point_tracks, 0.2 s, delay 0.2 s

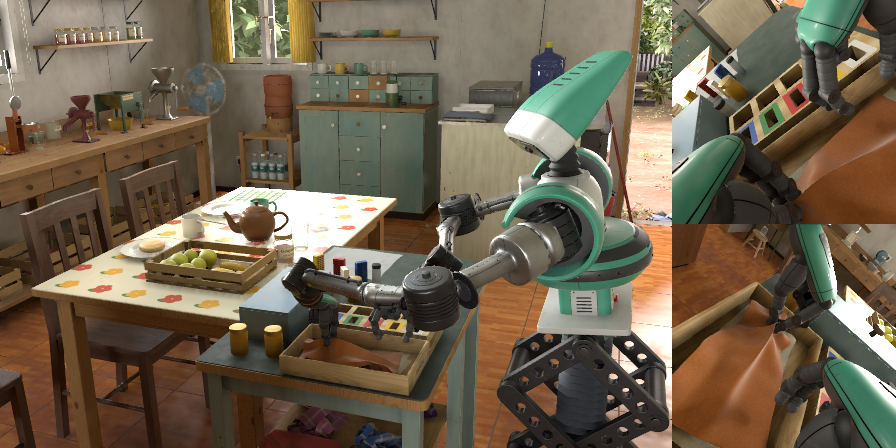R 133 261 1644, -3 95 31, -95 -12 28, 46, tips 15 16 124, 24 78 125, 6 78 125, -10 40 66, -22 39 60. L -19 267 1635, 3 95 30, -36 29 -89, 0, tips 16 -38 125, 24 -50 125, 7 -47 126, -11 -43 56, -22 -42 51. Base. Camera 1594, -2 -96 -29
0: (394.7, 287.1, 1.607)
1: (405.7, 336.6, 1.635)
2: (378.0, 332.0, 1.654)
3: (0.015, 0.016, 0.124)
4: (0.024, 0.078, 0.125)
5: (0.006, 0.078, 0.125)
6: (-0.010, 0.040, 0.066)
7: (-0.022, 0.039, 0.060)
10: (325.0, 289.8, 1.600)
11: (325.3, 339.3, 1.627)
12: (328.5, 335.6, 1.644)
13: (0.016, -0.038, 0.125)
14: (0.024, -0.050, 0.125)
15: (0.007, -0.047, 0.126)
16: (-0.011, -0.043, 0.056)
17: (-0.022, -0.042, 0.051)
base: (0.000, 0.000, 0.000)

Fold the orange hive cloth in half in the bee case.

0: (394.8, 287.2, 1.607)
1: (405.8, 336.7, 1.635)
2: (378.0, 332.1, 1.653)
4: (0.024, 0.077, 0.125)
6: (-0.011, 0.041, 0.066)
7: (-0.021, 0.039, 0.060)
10: (327.5, 280.6, 1.596)
11: (327.8, 330.4, 1.623)
12: (331.0, 326.8, 1.641)
13: (0.020, -0.078, 0.104)
14: (0.018, -0.032, 0.117)
15: (0.003, -0.030, 0.114)
16: (-0.011, -0.043, 0.055)
17: (-0.021, -0.041, 0.051)
